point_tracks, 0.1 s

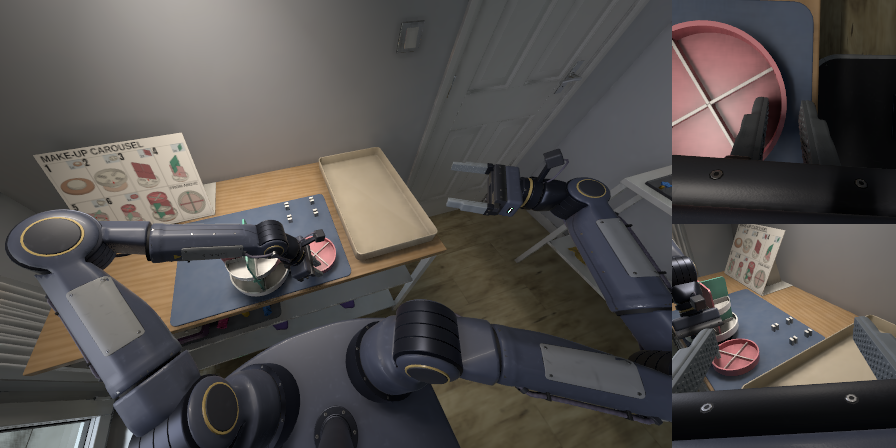R 278 -94 522, -93 -20 32, 34 -79 50, 110. L -56 137 685, 41 46 79, 23 78 -58, 24. Base. Camera 688, 0 -59 -81
0: (515.2, 190.6, 0.484)
1: (452.1, 203.5, 0.489)
2: (456.3, 164.2, 0.555)
10: (295.0, 254.0, 0.590)
11: (318.0, 274.4, 0.672)
12: (315.2, 261.3, 0.698)
base: (0.000, 0.000, 0.000)

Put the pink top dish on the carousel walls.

0: (515.1, 190.6, 0.484)
1: (452.0, 203.5, 0.489)
2: (456.3, 164.1, 0.555)
10: (295.8, 256.6, 0.601)
11: (318.3, 276.3, 0.683)
12: (315.7, 263.4, 0.709)
